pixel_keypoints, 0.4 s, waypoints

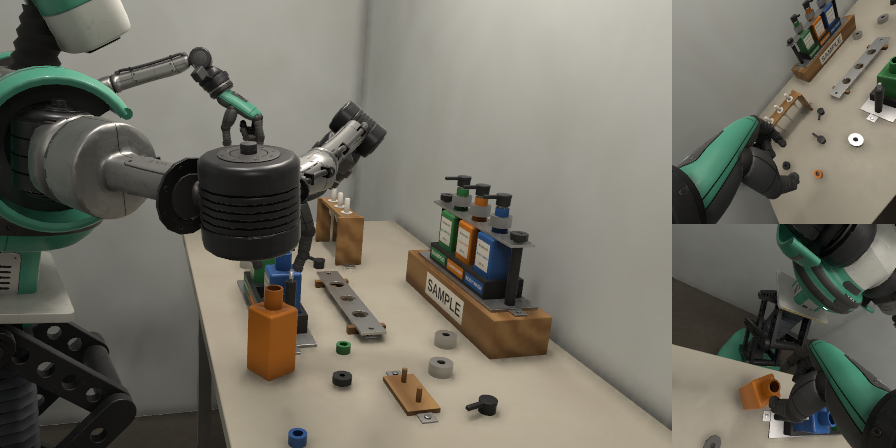R -84 55 952, -5 96 26, -100 -6 3, 27, tips 15 18 124, 15 76 125, 6 44 74, -10 40 66, -21 39 59. L -212 -169 1513, -7 96 27, -100 -8 1, 28, tips 15 -18 124, 15 -77 125, 7 -44 74, -10 -40 66, -21 -39 60. Base. Camera 1293, 6 -96 -27

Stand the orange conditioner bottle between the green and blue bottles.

R441442510450568496425555525t500499500i500501500m500500500r500500500l500500500 L409310500397388500417390500t500500500i500500500m500500500r500500500l500500500 B500500500
